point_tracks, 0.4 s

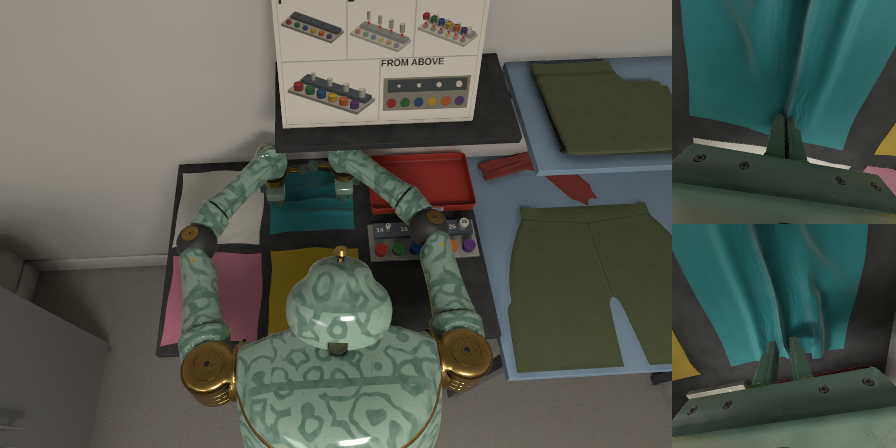R 20 -86 1355, 0 45 89, -5 -89 45, 17. L -168 -66 1368, 0 48 88, 6 88 -48, 2. Base. Camera 1197, 0 -46 -89
0: (342.4, 171.6, 1.249)
1: (342.1, 199.5, 1.347)
2: (341.4, 188.8, 1.364)
10: (274.2, 178.1, 1.262)
11: (278.9, 204.1, 1.362)
12: (278.9, 197.8, 1.373)
base: (0.000, 0.000, 0.000)

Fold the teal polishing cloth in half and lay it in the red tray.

0: (342.4, 175.2, 1.261)
1: (342.1, 202.6, 1.359)
2: (341.4, 192.0, 1.376)
10: (274.1, 178.4, 1.264)
11: (278.8, 204.0, 1.364)
12: (278.8, 198.3, 1.374)
